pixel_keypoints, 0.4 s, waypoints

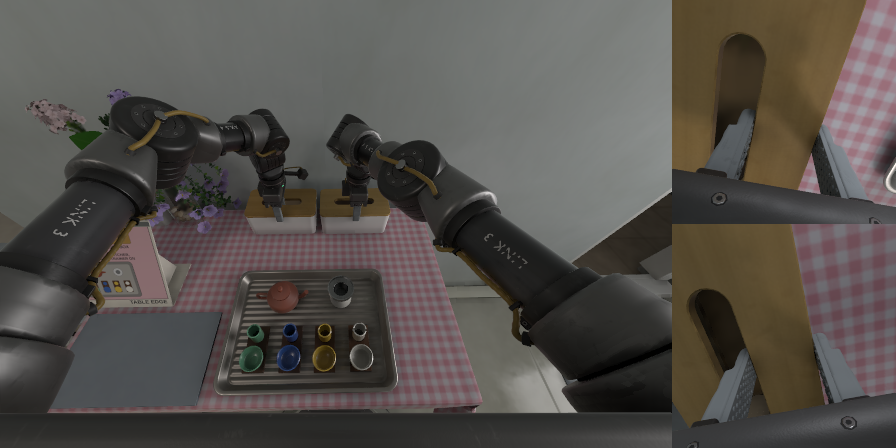R 62 -42 781, 0 65 76, 2 76 -65, 48. L -175 -40 779, 0 64 76, 2 76 -64, 48. Base. Head 0 50. Camera 672, 0 -64 -77

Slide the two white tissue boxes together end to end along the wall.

R519437504517470500517491509 L439438505445491509446471501 B500500500 E501500
